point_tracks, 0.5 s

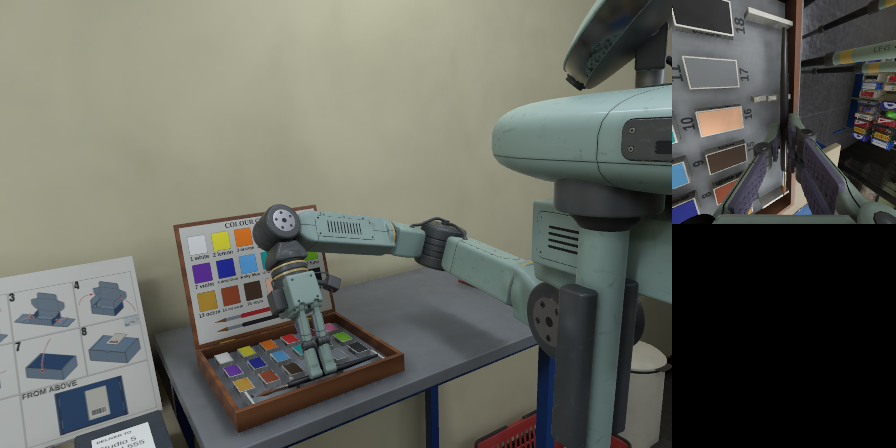R -28 229 757, 32 90 -30, 39 -41 -83, 9. Base. Camera 422, -6 -98 -20
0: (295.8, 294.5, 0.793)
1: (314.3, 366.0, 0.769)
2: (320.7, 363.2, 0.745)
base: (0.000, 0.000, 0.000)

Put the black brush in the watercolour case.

0: (296.3, 299.8, 0.795)
1: (315.1, 371.2, 0.770)
2: (320.7, 368.9, 0.748)
